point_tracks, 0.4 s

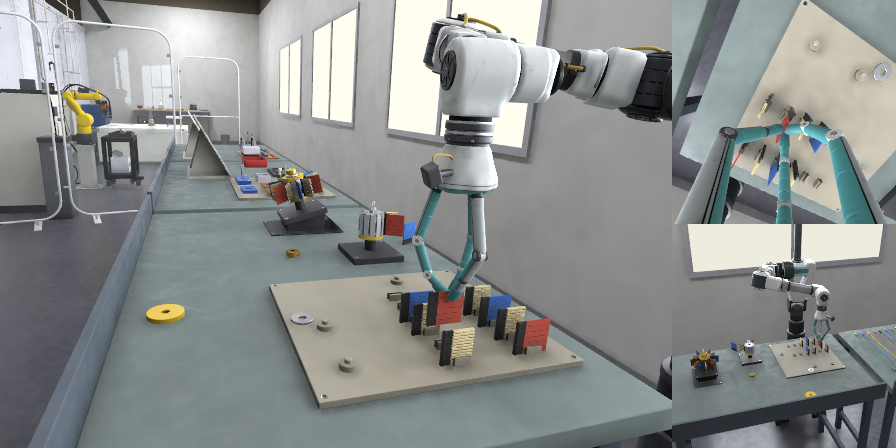R 159 94 632, -4 97 25, -29 -26 92, 0, tips 0 -7 199, 4 3 199, -4 3 199. Base. Camera 1179, 4 -97 -25
0: (459.1, 206.5, 0.602)
1: (453.3, 293.8, 0.623)
2: (445.7, 288.1, 0.641)
3: (0.000, -0.007, 0.199)
4: (0.004, 0.003, 0.199)
5: (-0.004, 0.003, 0.199)
base: (0.000, 0.000, 0.000)

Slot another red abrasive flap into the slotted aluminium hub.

0: (443.7, 139.4, 0.644)
1: (444.1, 224.3, 0.660)
2: (427.9, 218.7, 0.690)
3: (0.000, 0.009, 0.193)
4: (-0.015, -0.008, 0.189)
5: (0.015, -0.008, 0.190)
